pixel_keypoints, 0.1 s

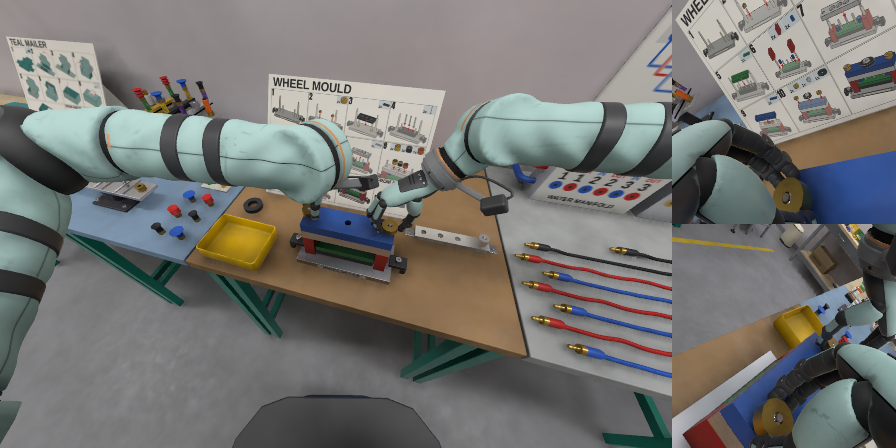R 101 4 410, 0 64 77, -100 -6 5, 26, tips 13 20 105, 20 59 106, 6 59 106. L -48 -29 438, 1 64 77, 34 72 -60, 25, tips 13 -21 104, 20 -58 105, 5 -60 105. Base. Head 1 39. Camera 1303, 0 -64 -77

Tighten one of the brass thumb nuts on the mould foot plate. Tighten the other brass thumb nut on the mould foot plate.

R568422497560506489546497505t501512496i499493498m499493497 L467398499473486510475470489t500488497i499504499m500508497 B500500500 E501500
